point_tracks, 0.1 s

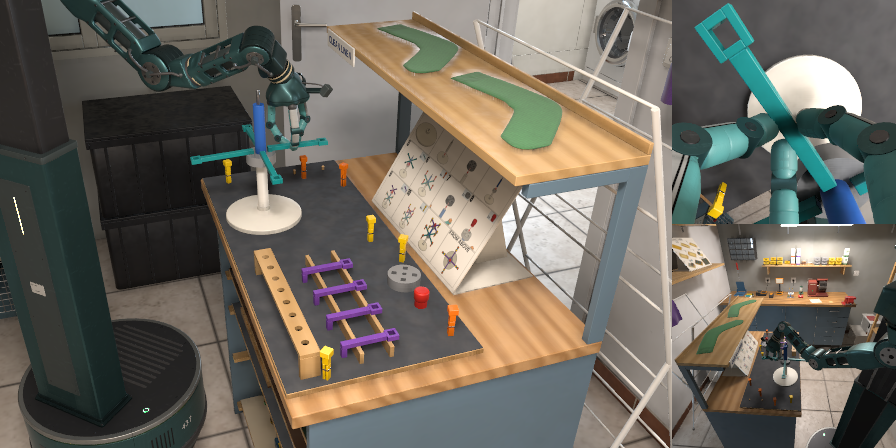R -102 -190 1588, 6 90 44, -68 36 -64, 12, tips 0 -13 151, 16 9 153, -10 6 151. Base. Camera 834, 1 -86 -51
0: (285.9, 89.3, 1.535)
1: (295.5, 138.6, 1.598)
2: (285.4, 142.5, 1.577)
3: (0.000, -0.013, 0.151)
4: (0.016, 0.009, 0.153)
5: (-0.010, 0.006, 0.151)
base: (0.000, 0.000, 0.000)

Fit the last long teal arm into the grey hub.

0: (286.0, 90.7, 1.537)
1: (293.7, 140.6, 1.596)
2: (287.5, 143.0, 1.583)
3: (0.000, -0.010, 0.150)
4: (0.007, 0.004, 0.149)
5: (-0.005, 0.003, 0.149)
